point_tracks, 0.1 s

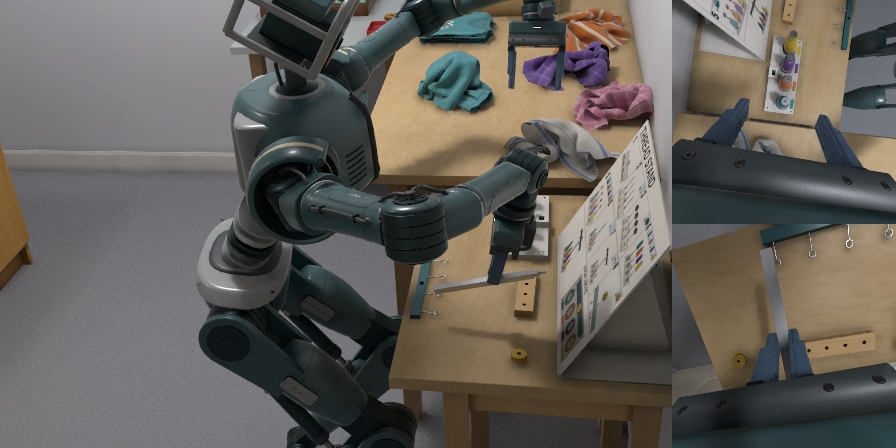R 274 86 1592, -13 82 55, 20 -52 83, 13. L 398 -282 1848, -4 100 7, -96 -6 28, 80. Base. Camera 1021, -9 -85 -52
0: (510.1, 215.2, 1.526)
1: (493.2, 278.2, 1.578)
2: (494.2, 267.4, 1.605)
10: (537.4, 21.5, 1.839)
11: (508.5, 81.6, 1.862)
12: (559.5, 82.6, 1.834)
base: (0.000, 0.000, 0.000)

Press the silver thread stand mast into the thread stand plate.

0: (503.1, 185.2, 1.553)
1: (500.9, 248.1, 1.607)
2: (501.5, 241.9, 1.624)
10: (537.4, 21.4, 1.840)
11: (508.5, 81.5, 1.862)
12: (559.5, 82.5, 1.834)
